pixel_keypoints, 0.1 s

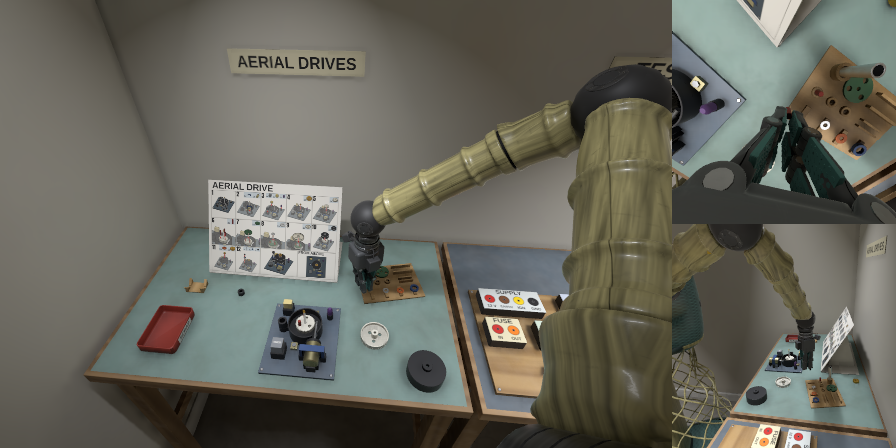R 79 165 938, 0 77 63, 91 -26 31, 7. Base. Head -28 39. Camera 1633, 0 -77 -64

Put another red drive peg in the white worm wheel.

R513552458510600462515596462 B500500500
